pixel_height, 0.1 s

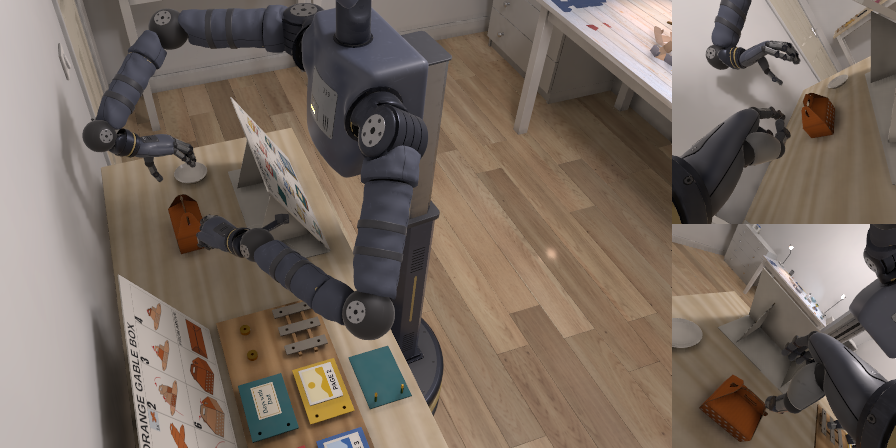R -423 1042 1255, 24 97 8, 81 -24 54, 70, tips 15 4 125, 21 90 126, 4 89 125, -13 89 122, -27 90 109. L -296 1107 1048, -32 91 28, 68 42 -60, 0, tips 32 -78 94, 29 -110 121, 5 -40 64, -10 -37 59, -22 -37 54. Base. Camera 1271, -1 71 71, 100 1 0

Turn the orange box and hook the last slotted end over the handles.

done
